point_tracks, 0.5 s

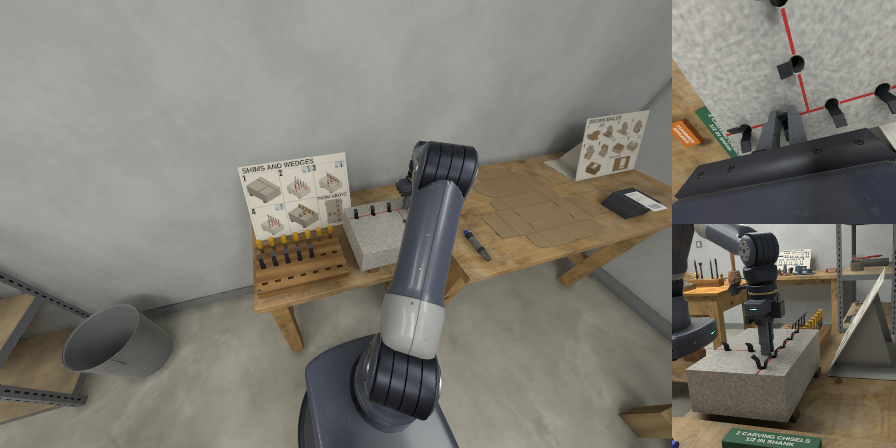R 279 -70 871, -1 69 73, -97 17 -18, 14. Base. Camera 699, 0 -68 -74
0: (415.3, 179.4, 0.783)
1: (410.7, 204.3, 0.874)
2: (402.9, 205.6, 0.868)
base: (0.000, 0.000, 0.000)

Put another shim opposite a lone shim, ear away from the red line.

0: (415.3, 179.3, 0.783)
1: (412.3, 203.9, 0.875)
2: (401.3, 205.8, 0.866)
